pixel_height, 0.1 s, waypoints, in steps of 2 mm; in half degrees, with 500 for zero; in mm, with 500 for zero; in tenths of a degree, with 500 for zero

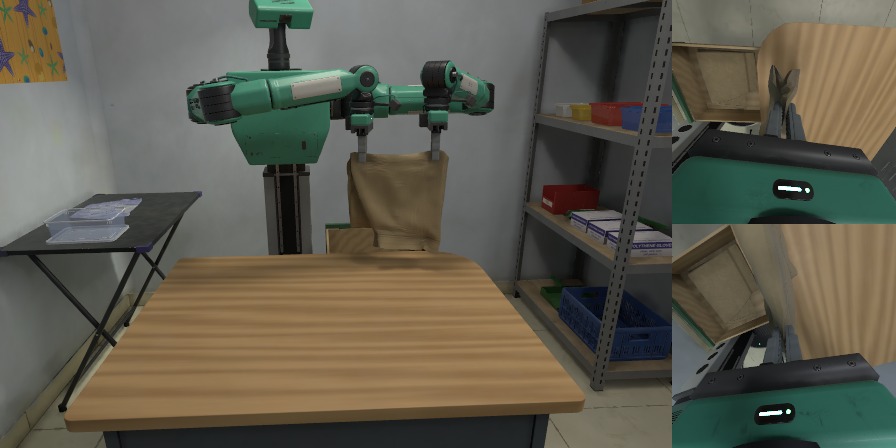R 70 234 1265, 0 100 -1, -19 -1 -98, 7. L 266 228 1245, 0 100 -1, -10 -1 -100, 7. Base. Camera 1347, -1 32 95, 100 2 0

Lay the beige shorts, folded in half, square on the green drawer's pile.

R364156557501492500499 L436153560501491500499 B500500500
